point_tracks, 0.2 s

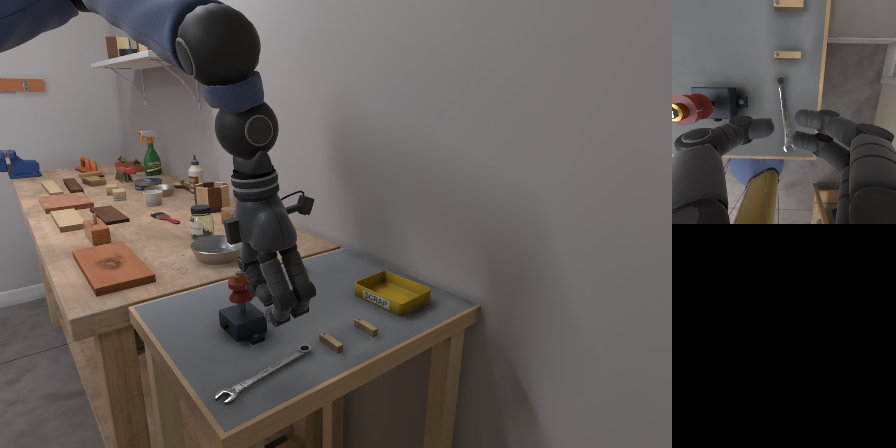R -90 124 622, 8 92 38, 59 26 -76, 22, tips 0 -23 159, 15 22 160, -15 22 160. Base. Camera 405, 1 -96 -29
0: (262.2, 232.8, 0.577)
1: (266.9, 301.6, 0.638)
2: (280.9, 313.5, 0.606)
3: (0.000, -0.023, 0.159)
4: (0.015, 0.022, 0.160)
5: (-0.015, 0.022, 0.160)
base: (0.000, 0.000, 0.000)

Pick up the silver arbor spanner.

0: (264.3, 252.6, 0.589)
1: (262.1, 321.6, 0.642)
2: (278.3, 332.9, 0.613)
4: (0.015, 0.021, 0.160)
5: (-0.015, 0.021, 0.160)
